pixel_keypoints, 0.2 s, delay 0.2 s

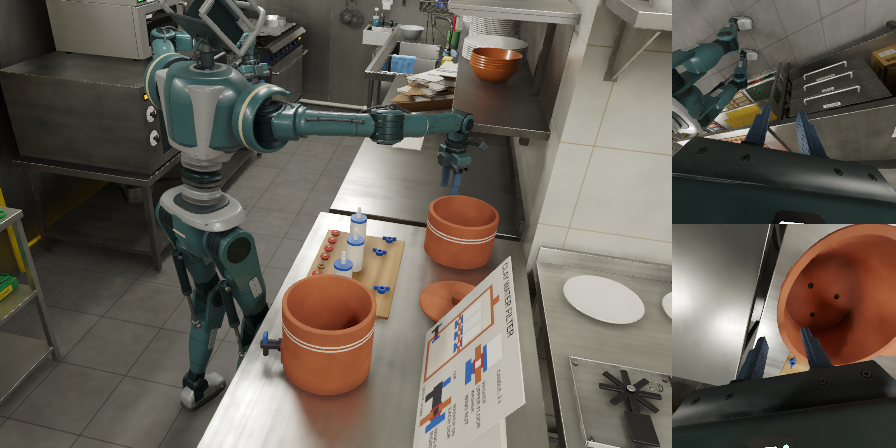R 348 -115 1660, -5 86 51, 35 49 -80, 47. L -294 -483 2068, 19 96 21, 77 -28 58, 36. Base. Camera 919, 4 -86 -51

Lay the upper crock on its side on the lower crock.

R615405513 L416263500 B500500500
